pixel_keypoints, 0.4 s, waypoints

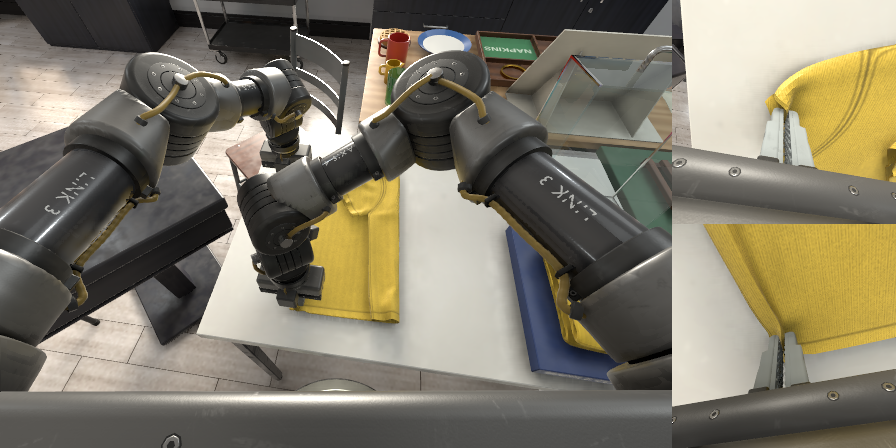R -78 152 626, 0 56 83, 99 12 -8, 5. L -116 -106 800, -1 56 83, 99 12 -7, 4. Base. Head 0 56. Camera 619, 0 -56 -83

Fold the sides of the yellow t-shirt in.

R455572501457609501466610502 L449385499461439498449436499 B500500500 E499500
